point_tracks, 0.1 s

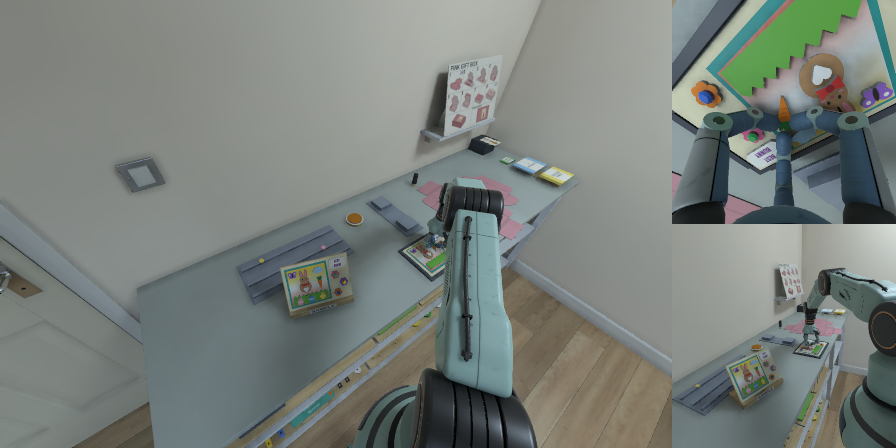R 396 86 1017, 0 73 68, -84 -37 41, 14, tips 0 -14 133, 14 8 133, -13 7 133. Base. Camera 769, 0 -73 -68
0: (440.6, 222.5, 0.935)
1: (436.4, 245.9, 1.010)
2: (428.2, 242.6, 1.023)
3: (0.000, -0.014, 0.133)
4: (0.014, 0.008, 0.133)
5: (-0.013, 0.007, 0.133)
base: (0.000, 0.000, 0.000)

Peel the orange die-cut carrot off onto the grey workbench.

0: (440.7, 222.5, 0.935)
1: (435.4, 245.5, 1.011)
2: (429.2, 243.0, 1.022)
3: (0.000, -0.010, 0.133)
4: (0.011, 0.007, 0.133)
5: (-0.008, 0.005, 0.133)
